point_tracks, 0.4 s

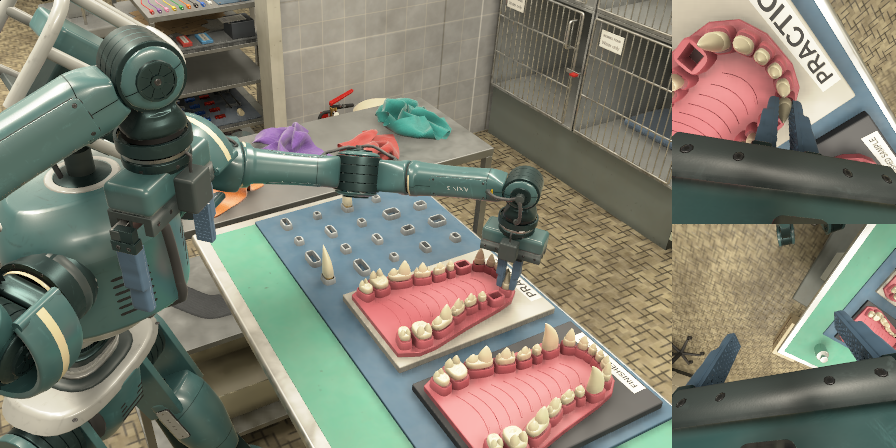R -163 39 711, 1 82 57, 35 -53 77, 110. L 326 108 1325, 0 82 57, 88 27 -40, 13. Base. Camera 910, -1 -82 -57
0: (156.9, 158.3, 0.644)
1: (139.4, 300.6, 0.661)
2: (206.6, 227.0, 0.761)
10: (515.2, 228.2, 1.256)
11: (514.8, 282.5, 1.318)
12: (497.7, 277.2, 1.331)
base: (0.000, 0.000, 0.000)

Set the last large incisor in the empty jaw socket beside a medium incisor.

10: (514.4, 228.0, 1.257)
11: (518.3, 283.4, 1.315)
12: (493.5, 275.9, 1.335)
